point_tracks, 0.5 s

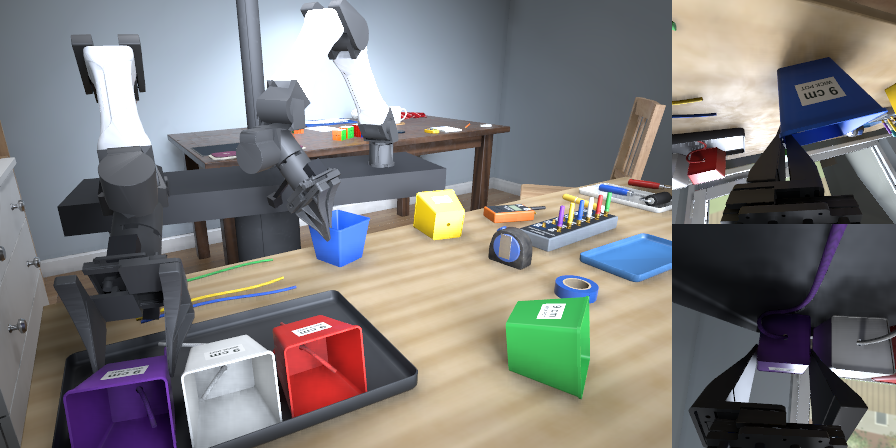R -213 156 483, 20 76 -62, 98 -10 20, 68. L -18 20 840, 58 81 -9, 67 -41 62, 1. Camera 364, -3 -94 -34
0: (142.7, 276.4, 0.558)
1: (90.9, 376.3, 0.474)
2: (178.6, 363.0, 0.491)
10: (288.6, 182.0, 0.851)
11: (329.1, 231.5, 0.846)
12: (321.4, 236.3, 0.833)

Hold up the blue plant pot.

0: (142.7, 276.7, 0.558)
1: (87.4, 376.8, 0.474)
2: (181.9, 362.4, 0.493)
10: (288.5, 182.1, 0.851)
11: (328.9, 231.6, 0.846)
12: (321.5, 236.2, 0.834)
